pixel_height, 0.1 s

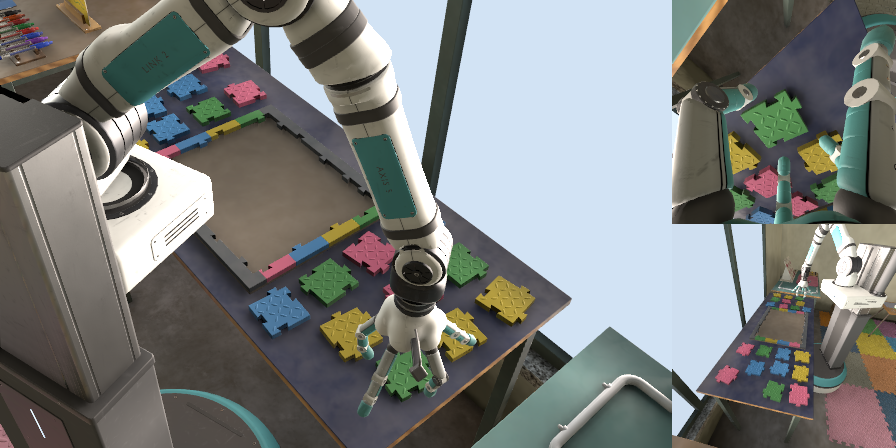R 139 883 594, 1 100 -1, -59 1 81, 100, tips 0 -60 147, 109 -35 132, 33 46 147, -33 46 147, -109 -35 132. Base. Camera 938, 2 70 71, 100 -3 0

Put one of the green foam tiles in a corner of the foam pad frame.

R406358048500507500497t500502500i503499497m499498500r501498500l497499497 B500500500
